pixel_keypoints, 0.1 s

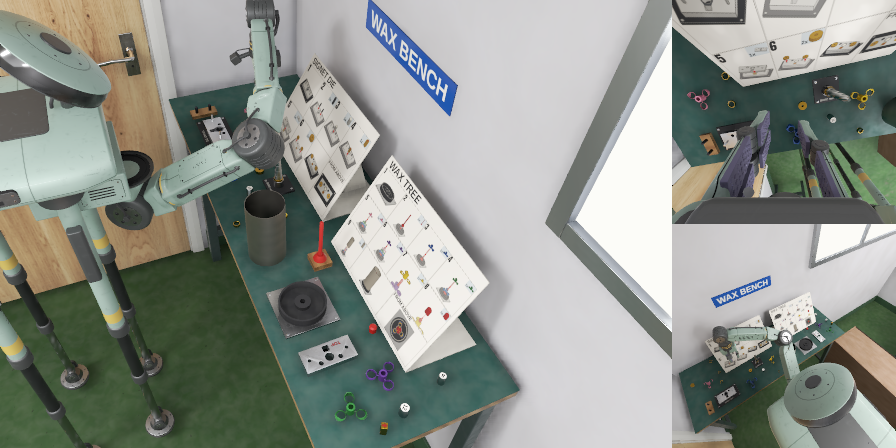R -201 -357 1597, -5 68 73, 22 72 -66, 36. Base. Camera 1163, 5 -68 -73

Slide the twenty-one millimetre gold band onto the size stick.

R426252500 B494538499
